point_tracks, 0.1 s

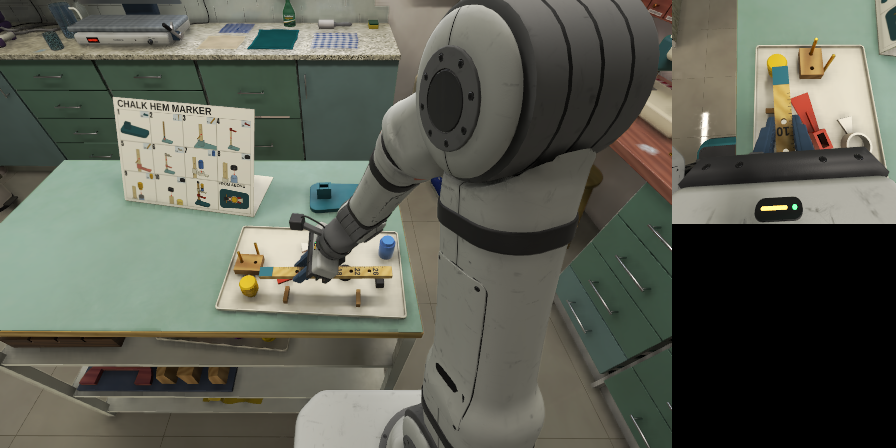R -80 106 692, -56 52 65, 0 -78 62, 23. Base. Camera 667, 0 -68 -73
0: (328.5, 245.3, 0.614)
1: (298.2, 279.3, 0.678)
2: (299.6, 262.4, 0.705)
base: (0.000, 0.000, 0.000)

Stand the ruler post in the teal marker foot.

0: (327.5, 234.3, 0.610)
1: (299.9, 263.4, 0.688)
2: (299.6, 255.2, 0.699)
